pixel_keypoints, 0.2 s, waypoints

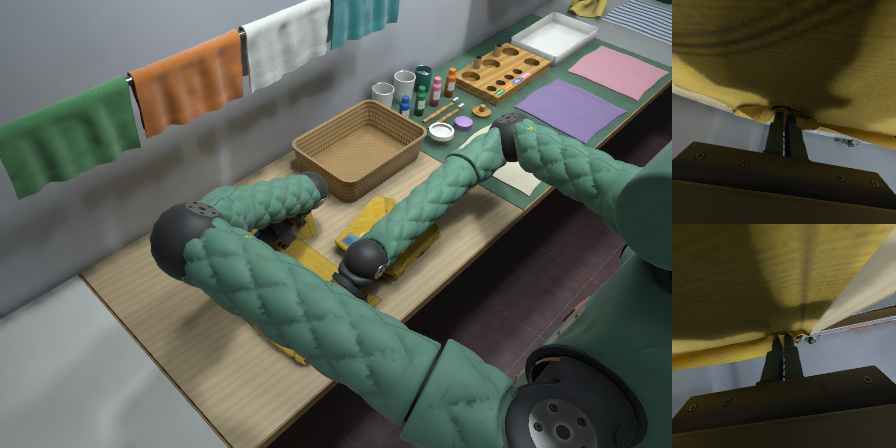R -68 237 1170, -62 78 -9, 71 51 -49, 4. L -209 70 1333, -71 70 9, 53 61 -59, 4. Base. Camera 1027, 2 -70 -71

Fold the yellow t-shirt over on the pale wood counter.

R502603499461666501471679499 L443489498412550497405537500 B500500500
